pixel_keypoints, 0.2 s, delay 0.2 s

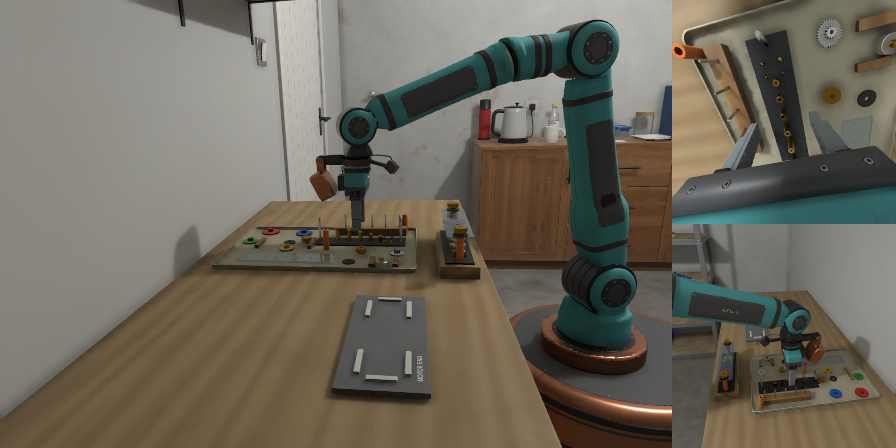R 54 -7 1112, 4 96 27, -16 28 -95, 68. Camera 1160, -5 -96 -27

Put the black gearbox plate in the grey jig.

R522445510526510510521526511
